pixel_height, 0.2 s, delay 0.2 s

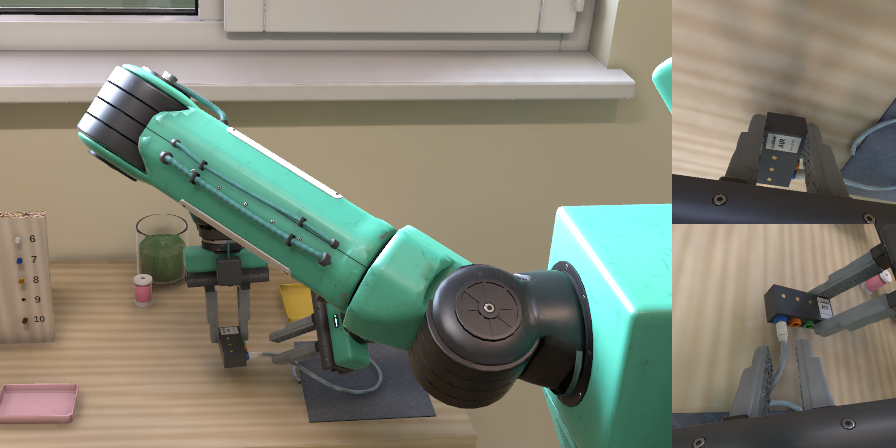R -32 836 1255, -79 55 27, -18 -63 76, 20. L -107 849 1307, 7 96 -27, 98 -1 22, 29. Camera 901, 2 46 89, 100 -5 0

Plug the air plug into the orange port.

R261354046501500500500 L228331052500500500471
